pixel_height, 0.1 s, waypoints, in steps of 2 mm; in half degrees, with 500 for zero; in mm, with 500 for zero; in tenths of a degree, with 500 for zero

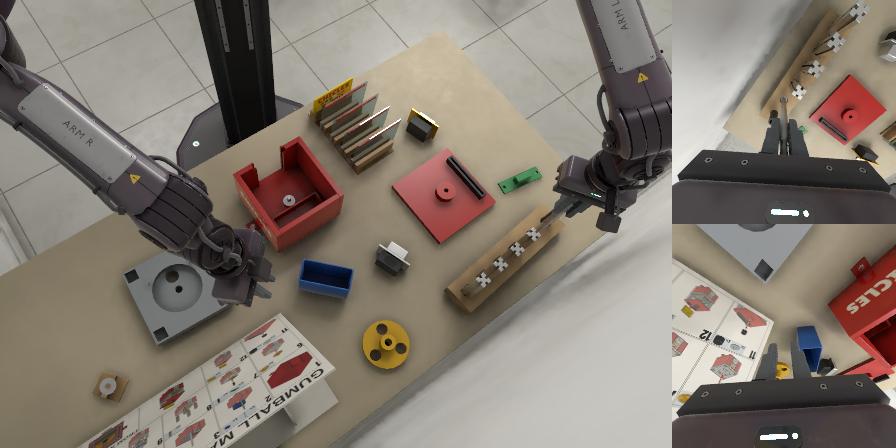R -61 866 213, 35 93 -6, 18 0 98, 19. L 457 806 345, 0 100 0, -94 0 35, 11. Base. Camera 1783, 6 93 35, 100 -7 0

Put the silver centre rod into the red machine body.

R264285459501500500500 L572201502500499501489 B500500500
